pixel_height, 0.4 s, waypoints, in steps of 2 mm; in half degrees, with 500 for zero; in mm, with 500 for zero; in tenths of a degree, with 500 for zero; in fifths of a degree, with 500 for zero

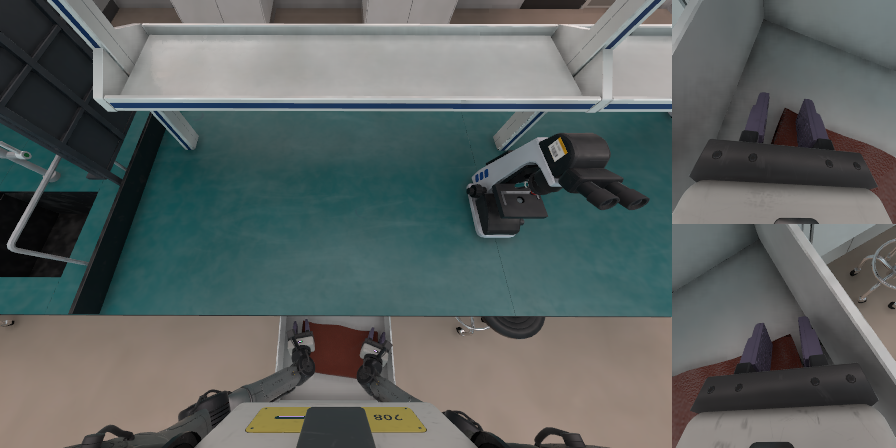R 167 1011 -89, 29 61 74, 93 0 -36, 35. L -142 1011 -54, -13 60 79, 99 0 17, 36. Base. Head 0 69. Camera 1691, 0 93 36, 100 0 0

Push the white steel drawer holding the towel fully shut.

R374352371500499500500 L302342372500500500500 B500500500
